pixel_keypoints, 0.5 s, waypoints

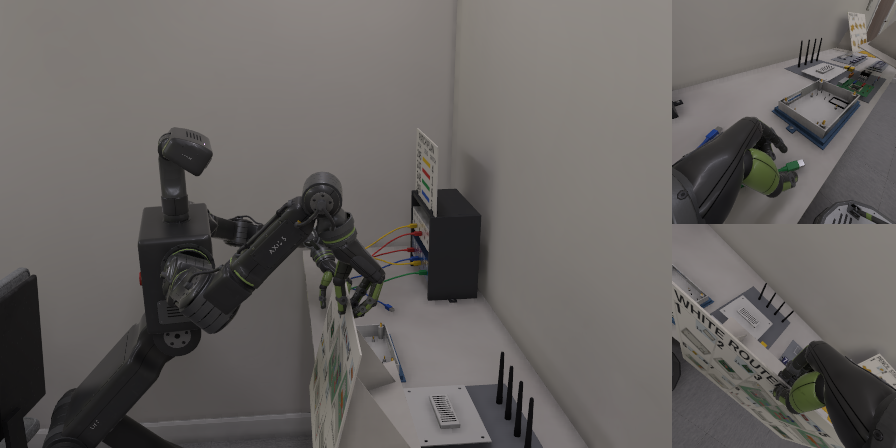R 24 149 1227, -25 93 26, 94 18 27, 0, tips 15 36 124, 21 49 125, 4 48 124, -12 45 120, -28 48 109. L -13 234 1989, -23 93 -29, -92 -11 36, 18, tips 15 -24 125, 15 -70 125, 7 -43 74, -10 -40 66, -22 -39 60. Base. Camera 905, -2 -95 -32

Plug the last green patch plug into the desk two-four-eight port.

R530530500t499527488i498482492m501496498r501496497l500500500 L504582501491640500501642502t500500500i500500500m500500500r500500500l500500500 B500500500
